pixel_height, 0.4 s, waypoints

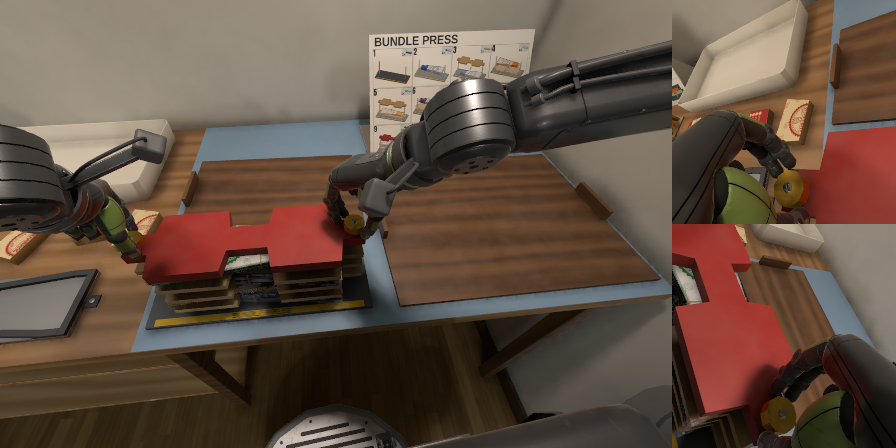R 26 332 290, -1 100 0, -74 -1 68, 34, tips 15 22 125, 24 70 126, 6 71 125, -10 40 66, -21 39 59. L -300 332 256, 0 100 1, 62 1 -79, 35, tips 15 -22 124, 23 -72 125, 6 -71 125, -10 -40 66, -22 -39 59. Base. Head -10 49. Camera 493, 0 76 65, 100 0 0

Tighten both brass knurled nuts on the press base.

R353220161500500500477t500504500i500493500m500491500r500501499l500500500 L129238161500500500488t500496500i500507500m500508500r500500500l500500500 B500500500
